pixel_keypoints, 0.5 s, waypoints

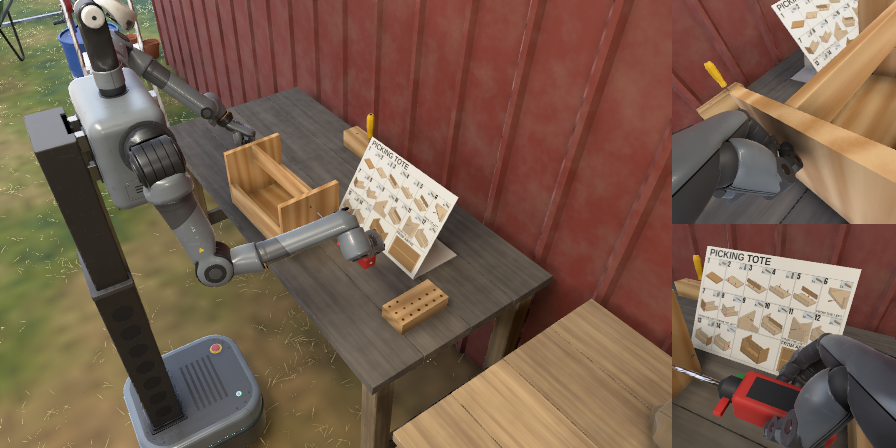R 68 73 1583, -29 38 88, 80 -40 44, 35, tips 16 20 123, 26 71 125, 6 72 124, -15 73 120. L -329 -256 1999, 5 89 45, -98 13 -13, 0, tips 37 -64 102, 25 -43 64, 6 -41 65, -13 -38 59. Base. Camera 2048, -1 -76 -66

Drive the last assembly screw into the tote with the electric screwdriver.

R532508507513534509523527504t507552475i497468488m500482492r498493499 L406348500406396499414395500t499496497i500499500m500500500r500500500 B500500500
